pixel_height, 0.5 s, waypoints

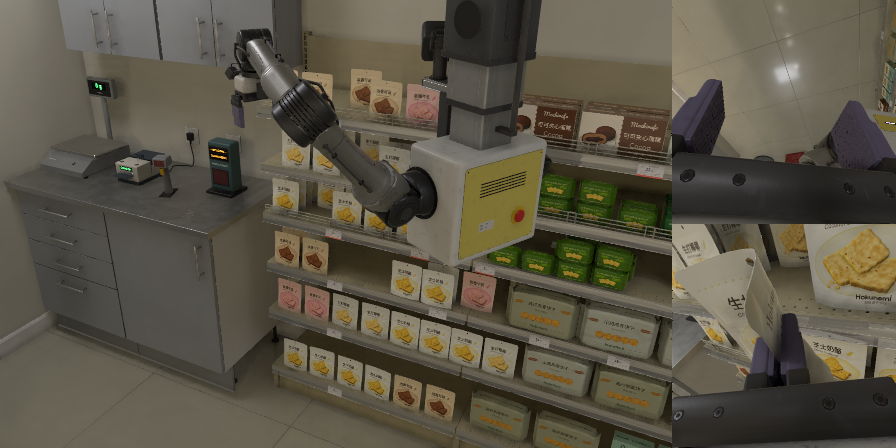R 122 836 2084, -4 2 100, 99 13 3, 2. L -190 436 1503, 0 100 0, 83 0 55, 94. Base. Camera 1342, 0 43 90, 100 1 0

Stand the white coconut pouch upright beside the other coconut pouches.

R361164534500500500498 L258117906
